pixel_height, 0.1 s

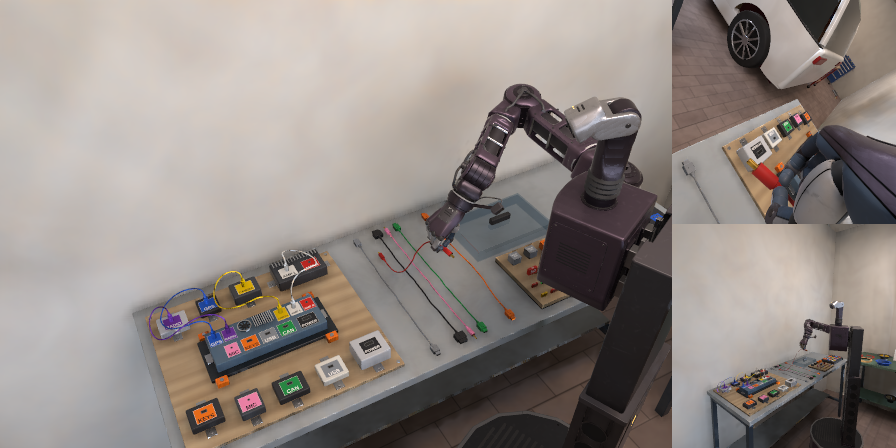R 194 1034 1087, -9 99 10, -77 0 -64, 0, tips 15 30 90, 16 44 92, 6 38 53, -9 36 47, -18 35 43. Base. Camera 1311, -4 65 75, 100 6 0

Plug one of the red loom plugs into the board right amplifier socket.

R438227331508493512500t500505498i501494496m500500500r500499500l500501499 B500500500
